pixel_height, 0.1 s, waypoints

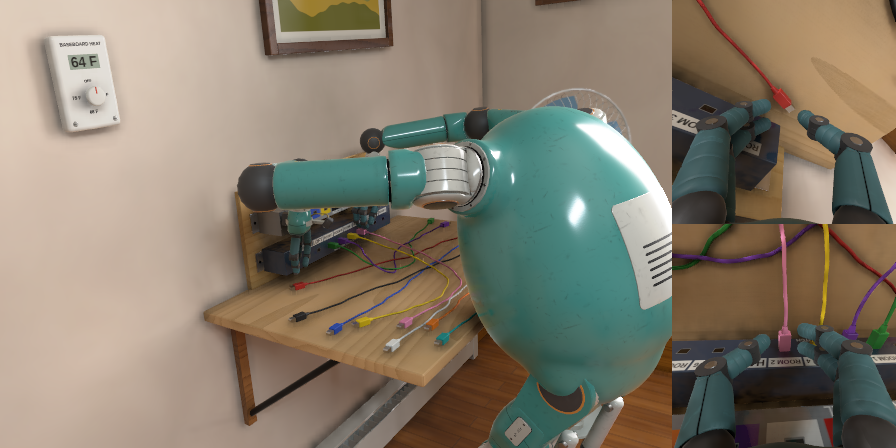R 50 460 1609, -14 99 1, -54 -7 -84, 30, tips 0 -24 145, 12 23 146, -12 23 146. L -136 485 1362, -12 99 6, -19 3 -98, 29, tips 0 24 146, 12 -22 147, -12 -22 147. Base. Camera 553, -2 27 96, 100 9 0

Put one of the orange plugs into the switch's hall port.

R393214108500528499499t500499500i500500500m500500500 L297263067499499499501t500501500i500499500m500497501 B500500500
